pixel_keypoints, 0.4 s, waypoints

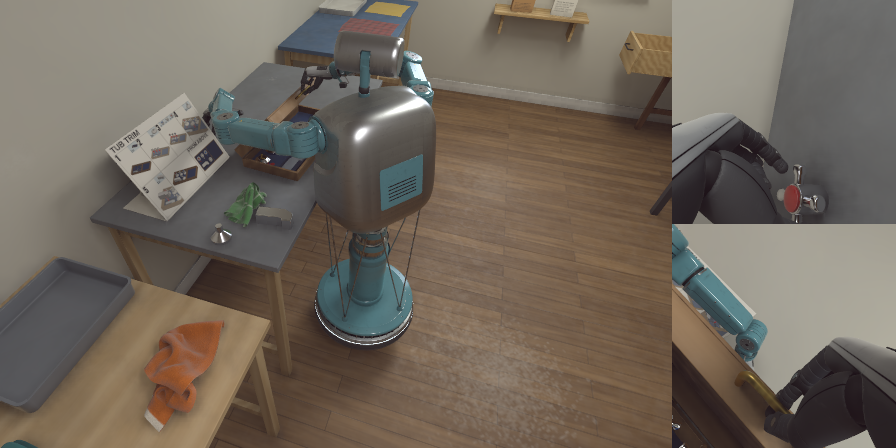R -126 -530 1632, -51 57 65, -85 -46 -27, 0, tips 15 42 123, 19 51 125, 7 45 63. L -558 -397 1789, -31 82 48, 59 57 -58, 37, tips 15 -11 124, 15 -82 125, 6 -44 75. Base. Camera 1824, 1 -72 -69

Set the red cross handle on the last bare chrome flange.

R482265499470303499465299499t502516493i500483492m500500501 L377328503374371505370364501t500500500i500500500m500501500 B500500500
